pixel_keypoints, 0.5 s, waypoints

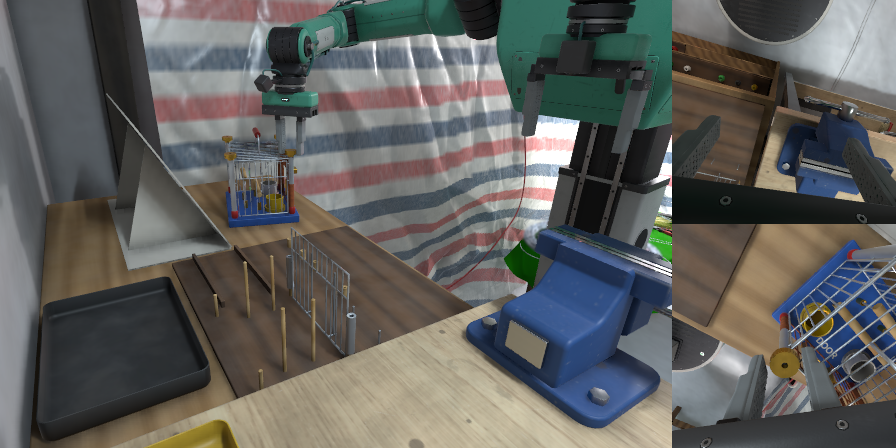R -99 -166 947, -2 92 39, -95 -14 27, 32. L 310 -118 567, -2 92 39, 59 32 -74, 110. Base. Camera 387, 2 -92 -39

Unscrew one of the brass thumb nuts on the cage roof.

R453302500454391483455383518 L756217500786379500688354500 B500500500
